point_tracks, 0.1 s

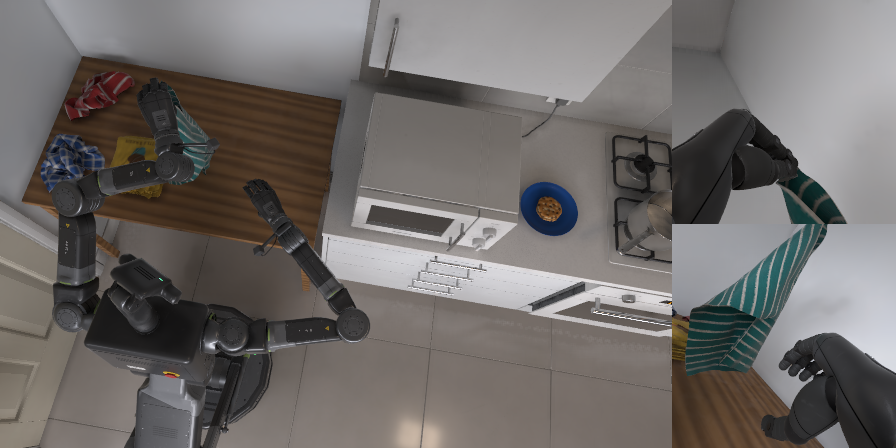R -265 -85 1547, -44 -31 84, -38 -79 -49, 57, tips 15 10 124, 21 83 125, 4 83 125, -13 83 122, -28 85 109. L -441 -346 1230, -30 -69 66, 7 67 74, 0, tips 15 -43 126, 22 -48 125, 6 -54 126, -12 -47 122, -28 -48 109. Base. Camera 2441, 5 -34 -94
0: (263.9, 206.7, 1.446)
1: (257.3, 206.0, 1.566)
2: (246.2, 186.2, 1.528)
3: (0.015, 0.010, 0.124)
4: (0.021, 0.083, 0.125)
5: (0.004, 0.083, 0.125)
6: (-0.013, 0.083, 0.122)
7: (-0.028, 0.085, 0.109)
10: (164.1, 112.0, 1.151)
11: (162.1, 89.7, 1.237)
12: (159.4, 82.8, 1.222)
13: (0.015, -0.043, 0.126)
14: (0.022, -0.048, 0.125)
15: (0.006, -0.054, 0.126)
16: (-0.012, -0.047, 0.122)
17: (-0.028, -0.048, 0.109)
base: (0.000, 0.000, 0.000)

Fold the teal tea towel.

0: (263.8, 206.7, 1.446)
1: (257.3, 206.0, 1.566)
2: (246.1, 186.2, 1.528)
7: (-0.027, 0.085, 0.109)
10: (168.2, 110.6, 1.149)
11: (160.6, 89.5, 1.232)
12: (157.6, 82.7, 1.217)
13: (0.021, -0.085, 0.103)
14: (0.018, -0.027, 0.114)
15: (0.005, -0.040, 0.120)
16: (-0.012, -0.048, 0.122)
17: (-0.028, -0.049, 0.109)
